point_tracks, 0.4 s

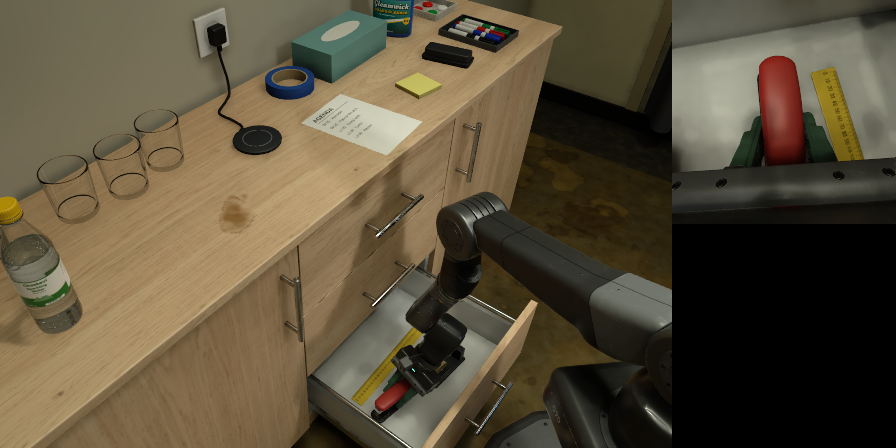R 143 416 1406, -48 76 44, -62 -65 44, 36. Camera 1394, -1 -74 -67
0: (420.8, 362.3, 1.353)
1: (401.6, 403.6, 1.394)
2: (386.2, 385.6, 1.419)

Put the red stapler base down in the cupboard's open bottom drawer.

0: (420.5, 364.3, 1.358)
1: (396.5, 399.6, 1.407)
2: (390.9, 393.0, 1.416)
